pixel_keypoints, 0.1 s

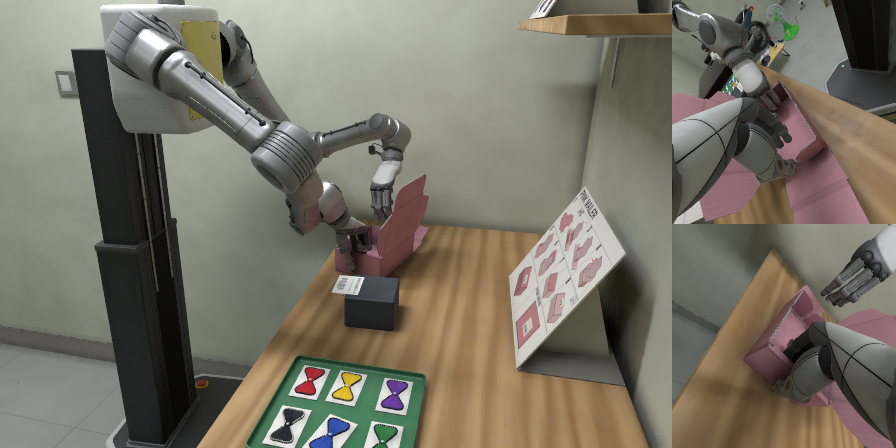R 54 107 1430, 20 96 19, 50 -27 82, 16, tips 16 33 135, 25 65 135, 6 66 135, -10 43 69. L 148 -38 1582, 19 92 36, 50 -40 77, 26, tips 15 -29 134, 25 -72 135, 7 -72 135, -12 -73 131. Base. Camera 1430, -1 -94 -35

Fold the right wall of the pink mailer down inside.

R509494499516560502521555497t500501500i500500500m500500500r500500501 L542423500552474502544485498t500500500i500500500m500500500r500500500 B500500500
